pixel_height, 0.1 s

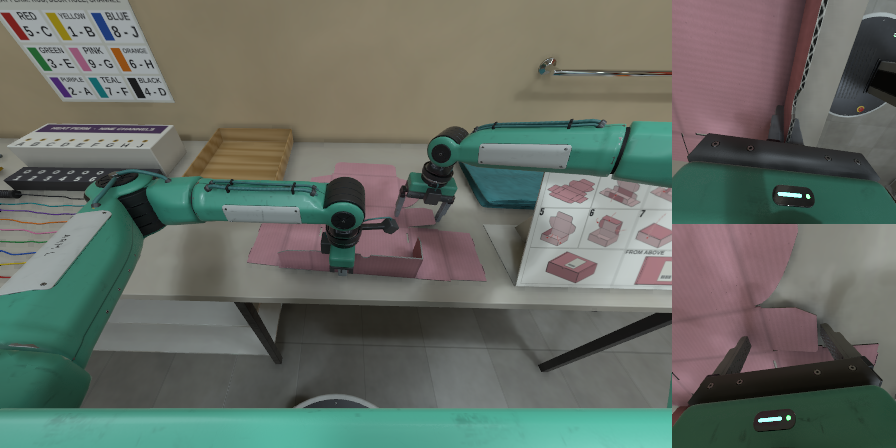R 228 486 489, -8 100 1, 99 8 -10, 104. L 16 495 316, 0 100 1, -9 1 -100, 3. Base. Head 0 47. Camera 510, 0 73 68, 100 0 0

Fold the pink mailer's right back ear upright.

R415213026 L342271003499500500498 B500500500
